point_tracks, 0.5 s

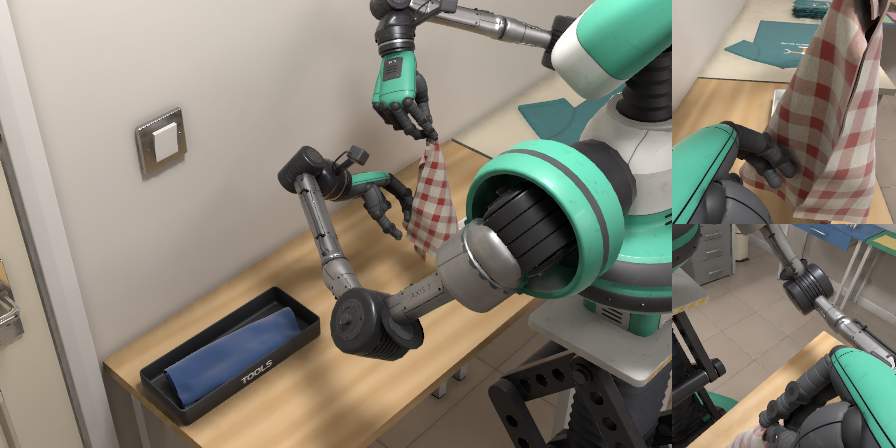R 147 -146 1603, 43 78 46, -36 61 -70, 0, tips 16 41 122, 27 48 125, 5 40 122, -10 43 56, -22 42 51. L 116 -2 1708, 59 77 25, -45 57 -69, 41, tips 15 -19 124, 24 -75 125, 6 -75 125, -10 -40 66, -21 -39 60. Base. Camera 1227, -3 -78 -62
0: (395.5, 70.1, 1.548)
1: (427.1, 129.4, 1.610)
2: (423.5, 136.2, 1.596)
3: (0.016, 0.041, 0.122)
4: (0.027, 0.048, 0.125)
5: (0.005, 0.040, 0.122)
6: (-0.010, 0.043, 0.056)
7: (-0.022, 0.042, 0.051)
10: (361.4, 167.7, 1.678)
11: (394.8, 232.1, 1.687)
12: (409.0, 212.0, 1.729)
13: (0.015, -0.019, 0.124)
14: (0.024, -0.075, 0.125)
15: (0.006, -0.075, 0.125)
16: (-0.010, -0.040, 0.066)
17: (-0.021, -0.039, 0.060)
base: (0.000, 0.000, 0.000)

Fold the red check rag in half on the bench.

0: (395.5, 70.0, 1.547)
1: (427.1, 129.4, 1.609)
2: (423.5, 136.2, 1.595)
3: (0.018, 0.056, 0.115)
4: (0.020, 0.037, 0.120)
5: (0.005, 0.036, 0.119)
6: (-0.010, 0.043, 0.055)
7: (-0.021, 0.041, 0.051)
10: (372.8, 182.9, 1.686)
11: (406.0, 246.9, 1.695)
12: (419.9, 226.4, 1.737)
13: (0.015, -0.018, 0.124)
15: (0.006, -0.074, 0.125)
